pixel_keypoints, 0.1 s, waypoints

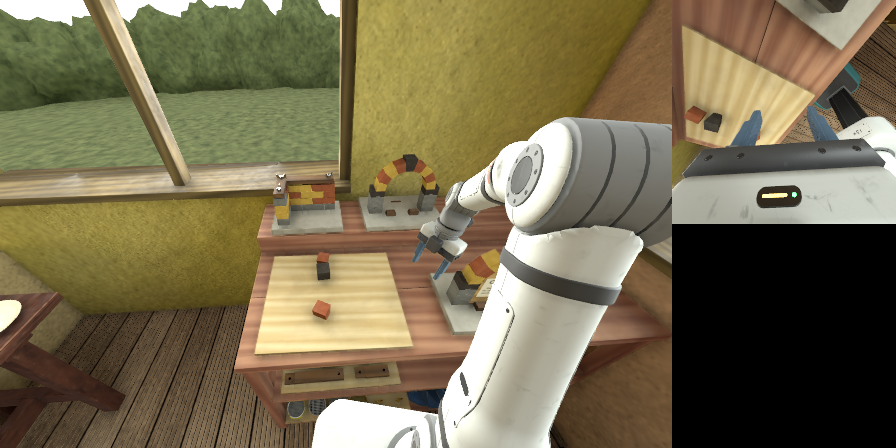R 262 123 684, -20 81 55, 59 55 -60, 65. Base. Head 8 39. Camera 753, 0 -77 -63

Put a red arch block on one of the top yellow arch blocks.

R567529519542562513565589520 B500500500 E502500
